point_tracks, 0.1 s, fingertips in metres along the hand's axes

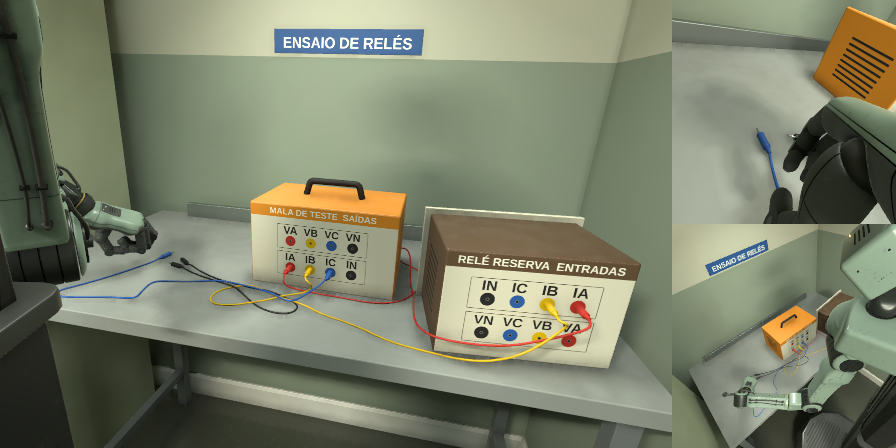R -511 73 950, -9 82 56, 92 -15 36, 10, tips 22 36 129, 23 77 131, 8 52 89, -14 48 80. Base. Camera 1271, 4 -95 -31
0: (119.9, 212.2, 0.883)
1: (124.3, 253.4, 0.945)
2: (137.7, 251.2, 0.955)
3 thumb: (0.022, 0.036, 0.129)
4 index: (0.023, 0.077, 0.131)
5 middle: (0.008, 0.052, 0.089)
6 ring: (-0.014, 0.048, 0.080)
base: (0.000, 0.000, 0.000)

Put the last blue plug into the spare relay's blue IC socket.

0: (126.9, 212.4, 0.893)
1: (134.0, 250.8, 0.964)
2: (146.8, 249.8, 0.969)
3 thumb: (0.022, 0.035, 0.128)
4 index: (0.023, 0.078, 0.130)
5 middle: (0.008, 0.053, 0.090)
6 ring: (-0.014, 0.048, 0.079)
